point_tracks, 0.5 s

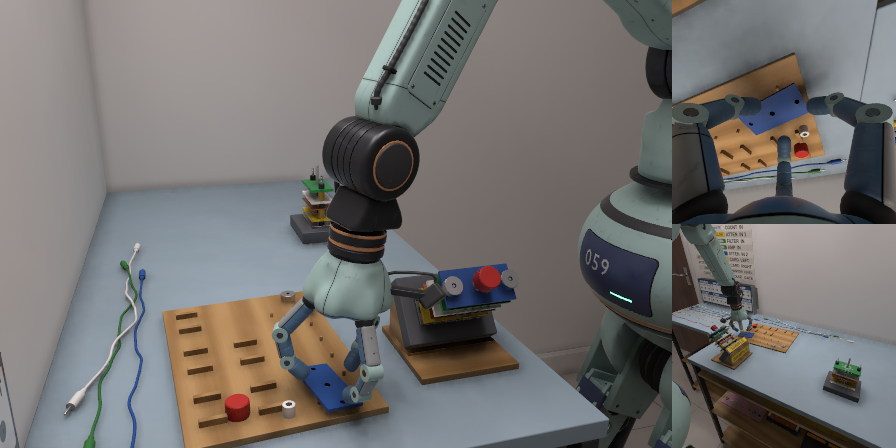R -2 172 655, -14 95 28, -52 17 -84, 56, tips 0 -36 137, 31 18 137, -31 18 137. Base. Camera 405, 0 -95 -32
0: (349.5, 278.2, 0.622)
1: (350.4, 365.1, 0.687)
2: (314.8, 391.5, 0.624)
3: (0.000, -0.036, 0.137)
4: (0.031, 0.018, 0.137)
5: (-0.031, 0.018, 0.137)
base: (0.000, 0.000, 0.000)

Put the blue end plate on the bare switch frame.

0: (348.5, 294.0, 0.630)
1: (350.4, 379.1, 0.694)
2: (315.0, 406.5, 0.631)
3: (0.000, -0.037, 0.138)
5: (-0.031, 0.018, 0.138)
